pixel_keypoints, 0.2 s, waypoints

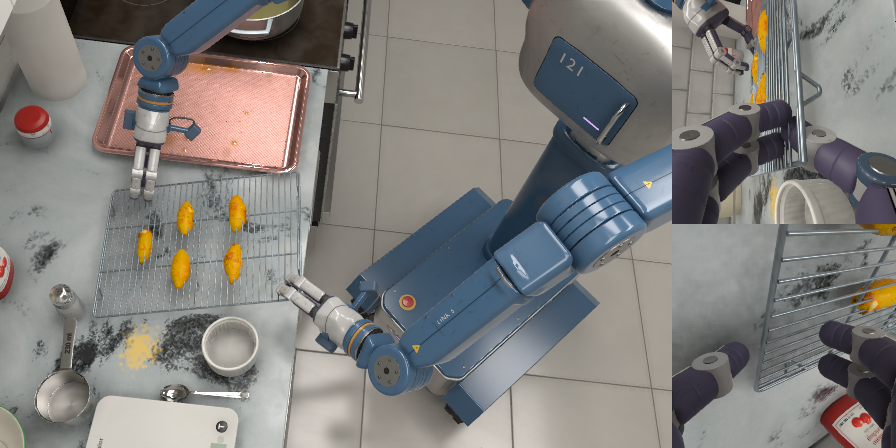R -346 -69 1184, -24 89 38, 20 43 -88, 44, tips 0 -31 145, 12 30 146, -12 30 146. L -74 103 1054, -70 -42 58, 32 54 78, 0, tips 0 7 144, 12 -4 145, -12 -4 145. Camera 1981, 8 -48 -87

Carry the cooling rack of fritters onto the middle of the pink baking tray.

R316358501307442498306460502t500500500i500500500m500500500 L506650500456598501451589501t500471479i500518491m500522487
